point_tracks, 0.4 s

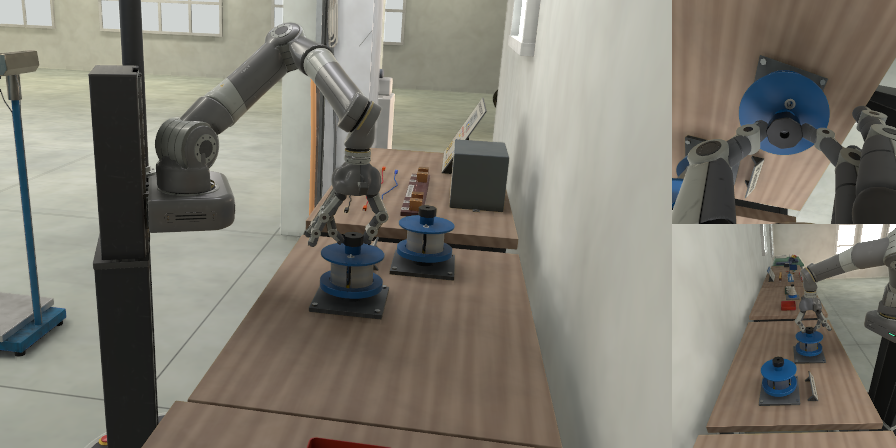R 41 26 1622, -4 95 30, -100 -1 -10, 40, tips 0 -32 176, 30 98 175, 0 31 178, -30 103 173. Base. Camera 1508, 4 -95 -31
0: (355.2, 184.4, 1.585)
1: (365.5, 234.3, 1.625)
2: (340.1, 234.1, 1.619)
3: (0.000, -0.032, 0.176)
4: (0.030, 0.098, 0.175)
5: (0.000, 0.031, 0.178)
6: (-0.030, 0.103, 0.173)
base: (0.000, 0.000, 0.000)

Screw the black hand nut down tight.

0: (354.9, 183.9, 1.586)
1: (361.5, 235.2, 1.614)
2: (343.5, 232.2, 1.630)
3: (0.000, -0.004, 0.165)
4: (0.030, 0.096, 0.176)
5: (0.000, -0.011, 0.159)
6: (-0.030, 0.109, 0.170)
